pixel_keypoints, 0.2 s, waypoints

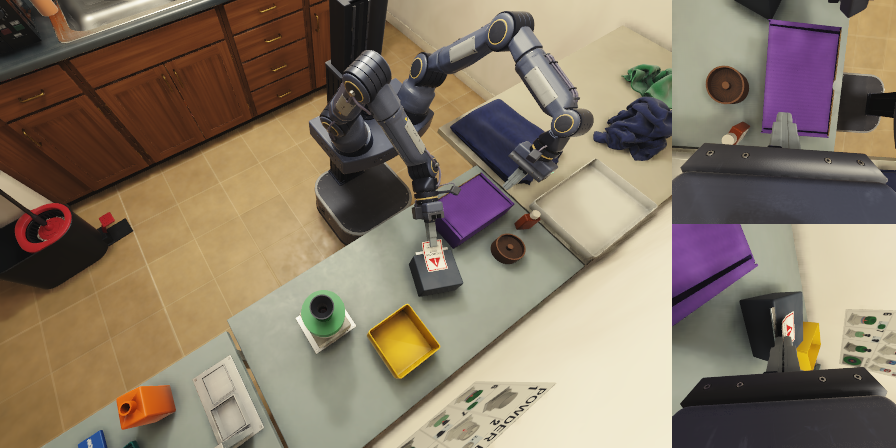R 288 56 928, 15 99 7, 8 6 -100, 0. L 520 -117 935, -28 59 76, -54 -75 38, 0. Base. Camera 956, -1 -45 -89

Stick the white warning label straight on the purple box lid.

R593458469597519464599520474 L701395500668437499673443499 B500500500
